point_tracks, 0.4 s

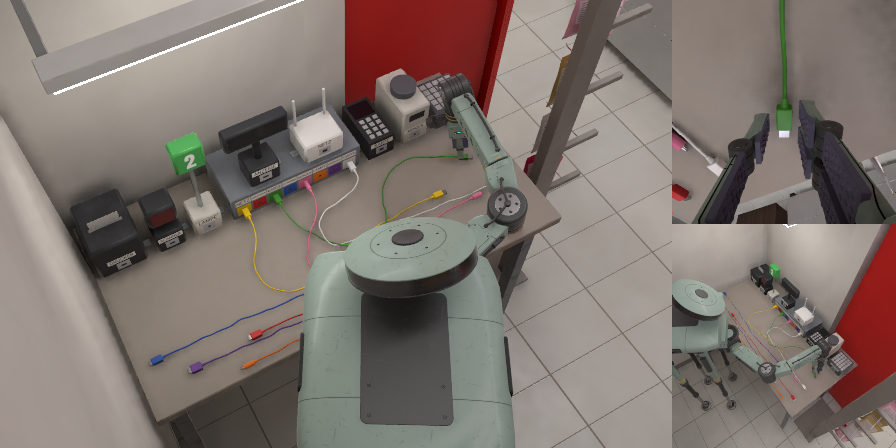R 356 -217 2180, 20 54 82, 6 -84 54, 27. Base. Camera 1771, -1 -54 -84
0: (456.5, 119.9, 2.082)
1: (459.8, 153.6, 2.168)
2: (459.2, 140.8, 2.193)
base: (0.000, 0.000, 0.000)

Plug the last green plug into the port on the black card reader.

0: (455.2, 125.5, 2.102)
1: (458.3, 155.0, 2.194)
2: (458.0, 149.5, 2.205)
